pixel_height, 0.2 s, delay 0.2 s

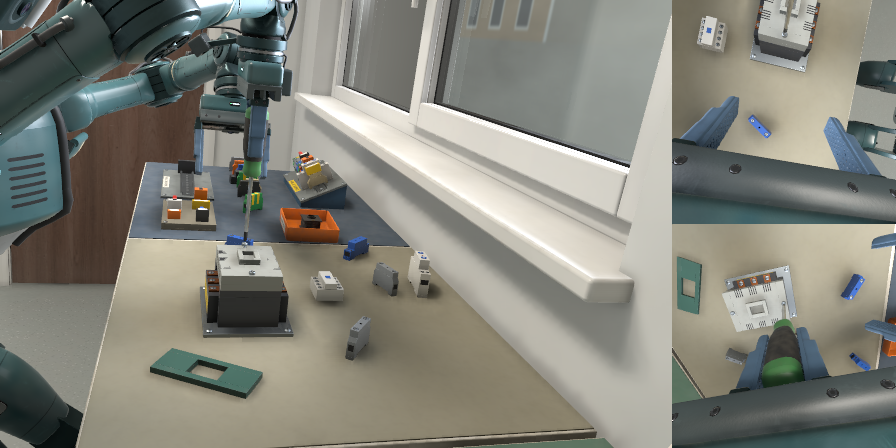R -101 161 859, 0 100 1, -27 -1 96, 29. L -150 228 983, 10 89 -45, -97 -1 -24, 96. Base. Camera 402, 4 29 96, 99 -12 0

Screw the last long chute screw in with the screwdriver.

R252145241499394499471 L230169174
